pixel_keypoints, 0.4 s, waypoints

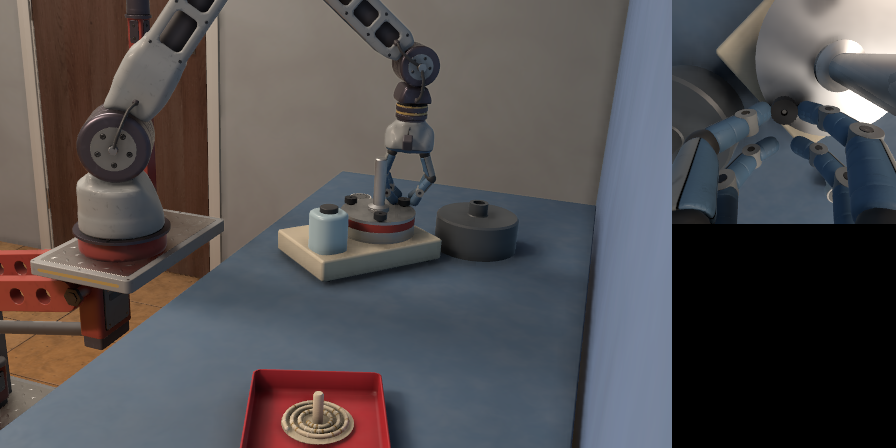R 134 -56 1480, -4 94 34, -99 -8 10, 21, tips 19 -18 147, 18 20 147, -18 14 146, -18 -13 147. Camera 551, 4 -94 -34

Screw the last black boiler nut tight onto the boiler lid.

R577366496577459493568455500t500515495i500481493m500486493r500514493
